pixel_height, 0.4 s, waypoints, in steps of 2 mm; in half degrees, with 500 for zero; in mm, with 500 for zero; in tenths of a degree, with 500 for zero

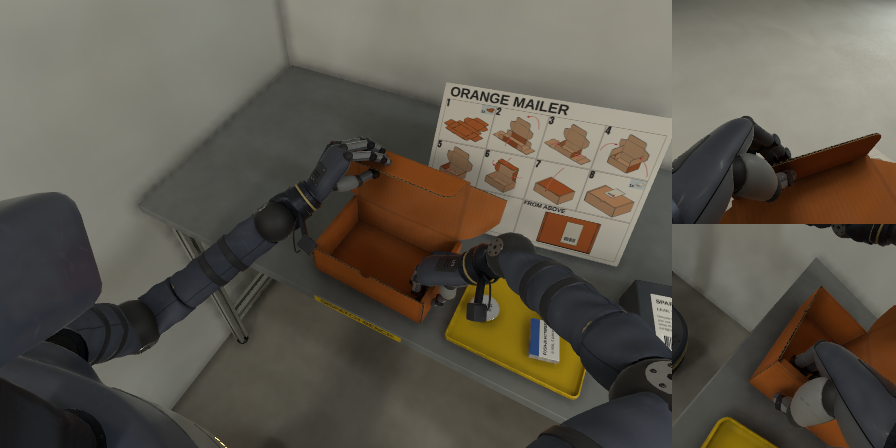R 128 780 430, 0 100 0, -88 0 47, 4, tips 15 41 122, 21 60 125, 4 59 125, -11 58 119, -27 58 109. L 43 563 590, 90 25 35, -17 95 -25, 0, tips 15 -40 124, 21 -53 124, 4 -53 125, -12 -53 122, -27 -53 109. Base. Camera 1675, -6 78 63, 100 7 0

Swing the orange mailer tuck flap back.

R430299448500500500496t499525488i499483494m500493496r500496498l499500500 L383157560479501512500t500499499i500500500m500500500r500500499l500500500 B500500500
